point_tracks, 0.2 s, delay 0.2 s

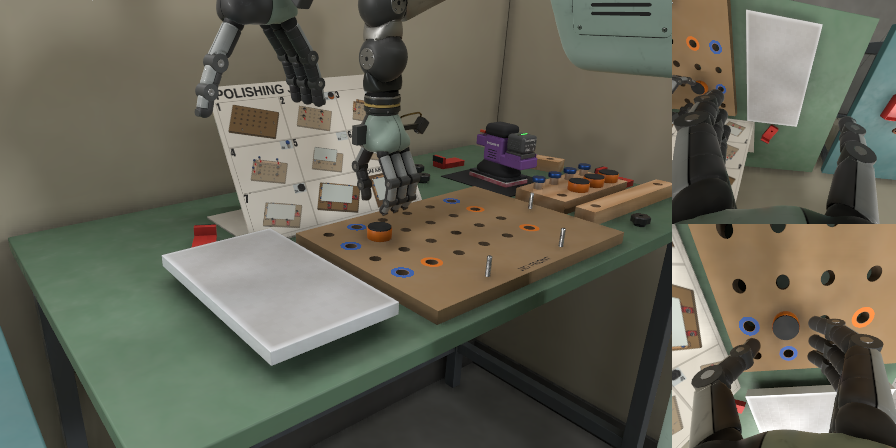R 77 -46 986, 1 93 37, 59 29 -75, 57, tips 0 -37 145, 23 36 147, 0 37 147, -23 36 146. L -93 -154 696, 0 94 35, -76 23 -61, 126, tips 0 76 145, 23 -74 147, 0 -74 147, -23 -74 147. Base. Camera 405, 0 -93 -36
0: (380.8, 127.3, 0.942)
1: (365.3, 190.6, 1.015)
2: (394.2, 202.0, 0.958)
3: (0.000, -0.037, 0.145)
4: (0.023, 0.036, 0.147)
5: (0.000, 0.037, 0.147)
6: (-0.023, 0.036, 0.146)
10: (254.1, -9.9, 0.653)
11: (205.2, 102.4, 0.651)
12: (305.9, 91.1, 0.740)
13: (0.000, 0.076, 0.145)
14: (0.023, -0.074, 0.147)
15: (0.000, -0.074, 0.147)
16: (-0.023, -0.074, 0.147)
base: (0.000, 0.000, 0.000)

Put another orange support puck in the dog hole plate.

0: (380.8, 123.5, 0.940)
1: (365.5, 187.2, 1.013)
2: (394.5, 198.3, 0.956)
3: (0.000, -0.038, 0.145)
4: (0.023, 0.036, 0.146)
10: (253.9, -9.8, 0.653)
11: (205.0, 102.5, 0.651)
12: (305.8, 91.2, 0.741)
